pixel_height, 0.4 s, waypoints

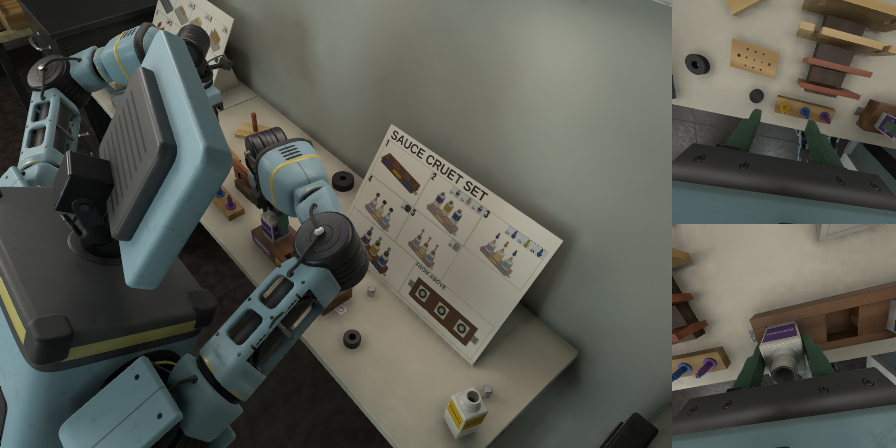R -127 821 767, 0 100 0, 63 1 -77, 49. L -298 727 983, 0 100 0, 63 0 -77, 62. Base. Camera 897, 1 73 68, 100 -1 0

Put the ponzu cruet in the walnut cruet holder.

R274219080500501500512 L207128170501500500500 B499500500
